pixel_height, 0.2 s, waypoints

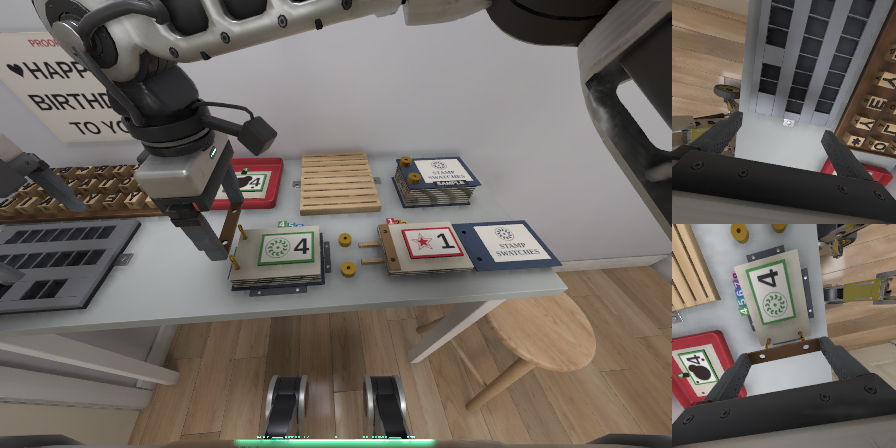R -154 235 213, 1 100 0, 7 0 -100, 96. L -405 242 194, 0 100 0, -7 0 100, 110. Base. Head 0 49. Camera 342, 0 75 66, 100 0 0

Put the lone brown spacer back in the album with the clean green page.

R226224100501499500496 L043233099500500499500 B500500500 E499500
